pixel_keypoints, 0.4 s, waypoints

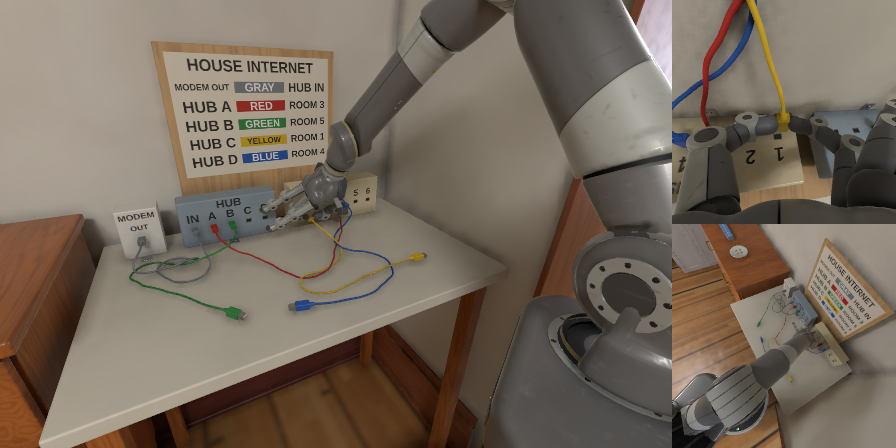R -75 -15 875, -38 62 68, -84 7 -54, 11, tips 0 -19 157, 30 125 156, 0 15 160, -30 125 156. Base. Camera 1223, 1 -91 -42

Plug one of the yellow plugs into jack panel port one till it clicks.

R483443510474487510469488518t500505498i500501499m500492496r500500500 B500500500
